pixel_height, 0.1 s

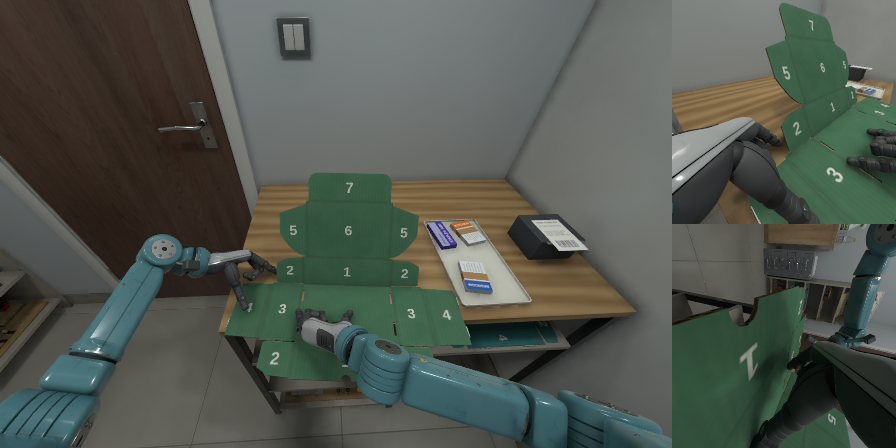R -27 539 293, 4 57 82, -100 0 4, 71, tips 15 -11 123, 15 106 123, 6 43 75. L -183 528 357, 58 74 -34, -43 -8 -90, 71, tips 15 12 123, 15 -104 124, 6 -44 74. Base. Head -2 42. Camera 550, 0 67 74, 100 0 0

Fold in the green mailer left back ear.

R324314005497501500484t518508502i505492503m500500500 L254289017500504500501t500500500i500499500m500501500 B500500500
